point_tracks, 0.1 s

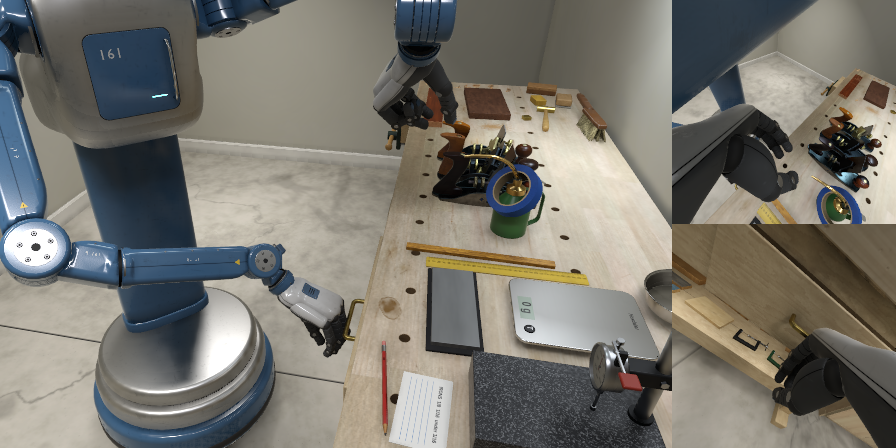R -25 287 1240, 10 86 51, 97 2 -23, 8, tips 21 52 177, 30 81 178, 5 81 178, -18 81 173, -39 84 155. L 190 -207 949, 58 51 64, 68 14 -72, 35, tips 21 -38 176, 34 -95 178, 9 -94 178, -14 -57 94, -30 -55 84. Camera 873, 0 -85 -53
0: (319.8, 300.5, 1.179)
1: (319.8, 337.5, 1.243)
2: (330.5, 338.4, 1.237)
3: (0.021, 0.052, 0.177)
4: (0.030, 0.081, 0.178)
5: (0.005, 0.081, 0.178)
6: (-0.018, 0.081, 0.173)
7: (-0.039, 0.084, 0.155)
10: (403.9, 70.2, 0.872)
11: (446.7, 114.3, 0.929)
12: (422.9, 114.9, 0.969)
13: (0.021, -0.038, 0.176)
14: (0.034, -0.095, 0.178)
15: (0.009, -0.094, 0.178)
16: (-0.014, -0.057, 0.094)
17: (-0.030, -0.055, 0.084)

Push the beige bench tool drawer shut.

0: (325.6, 300.3, 1.175)
1: (324.5, 337.4, 1.239)
2: (335.8, 338.4, 1.233)
5: (0.005, 0.084, 0.178)
10: (404.1, 70.3, 0.872)
11: (446.7, 114.4, 0.929)
12: (423.2, 115.0, 0.968)
